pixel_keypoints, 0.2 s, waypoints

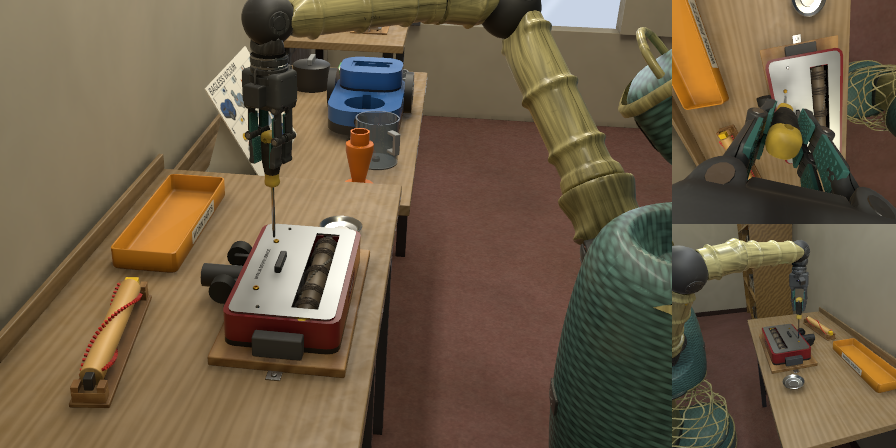R -113 -125 1440, -2 90 44, 83 26 -50, 31. Camera 744, 2 -90 -44

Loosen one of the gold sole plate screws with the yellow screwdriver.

R435296508427391506446398510
